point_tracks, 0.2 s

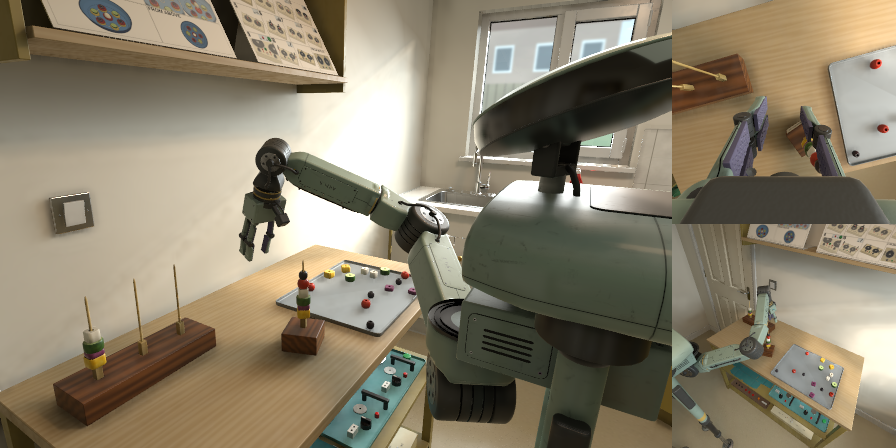R -197 59 990, -25 84 49, 72 -17 67, 42. Base. Camera 574, 1 -96 -27
0: (263.4, 205.4, 0.931)
1: (244.3, 249.8, 0.969)
2: (265.9, 244.5, 1.011)
base: (0.000, 0.000, 0.000)

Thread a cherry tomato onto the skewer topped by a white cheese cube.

0: (283.9, 209.3, 0.966)
1: (265.0, 251.8, 1.006)
2: (285.7, 246.9, 1.045)
